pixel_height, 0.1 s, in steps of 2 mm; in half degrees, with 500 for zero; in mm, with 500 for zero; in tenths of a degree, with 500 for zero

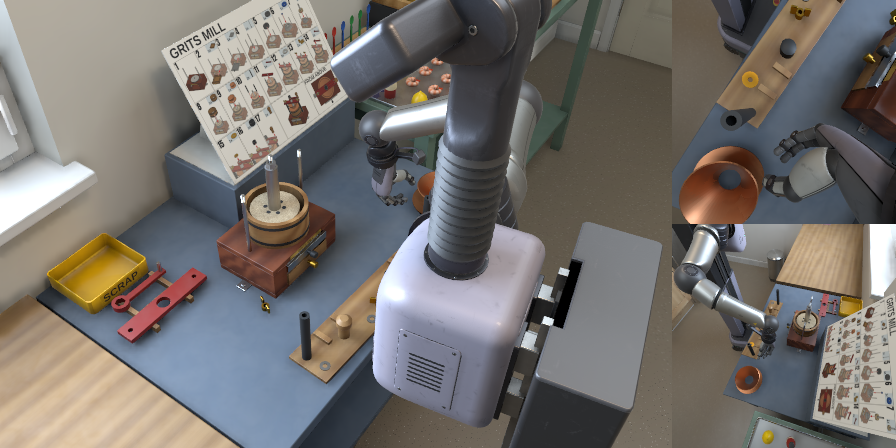R 146 940 1100, 64 62 45, -51 79 -35, 26, tips 12 20 104, 20 58 106, 5 59 105, -8 34 55. Base. Camera 1795, 0 69 73, 100 1 0

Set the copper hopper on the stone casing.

R416191419515492481501t500500500i500500500m500500500r500500500 B500500500
